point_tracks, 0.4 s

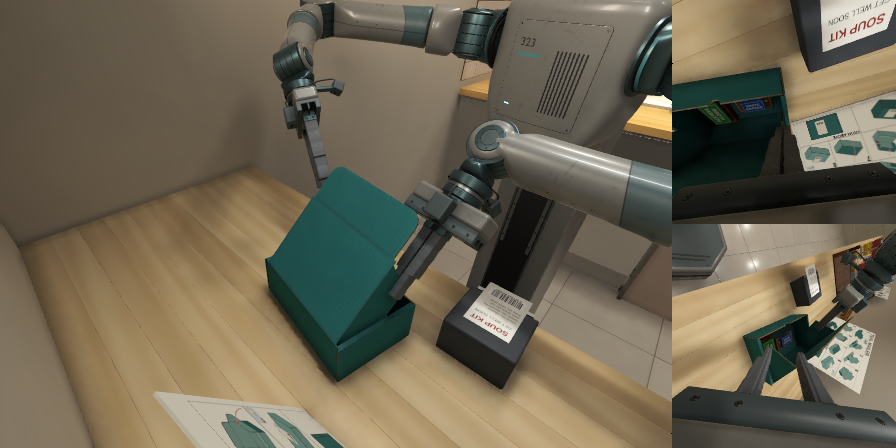R -27 -94 687, 25 96 -15, 10 -17 -98, 45. L 93 102 533, -56 82 11, 57 48 -67, 2. Base. Camera 1405, 2 -82 -57
0: (307.7, 122.6, 0.704)
1: (320.9, 181.5, 0.719)
2: (322.8, 171.5, 0.655)
10: (439.7, 225.1, 0.519)
11: (399.2, 292.0, 0.525)
12: (389.6, 283.5, 0.540)
base: (0.000, 0.000, 0.000)

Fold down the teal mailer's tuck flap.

0: (295.6, 129.0, 0.719)
1: (323.4, 179.6, 0.708)
2: (316.2, 165.5, 0.647)
10: (439.4, 225.5, 0.519)
11: (398.3, 291.8, 0.527)
12: (389.7, 284.0, 0.540)
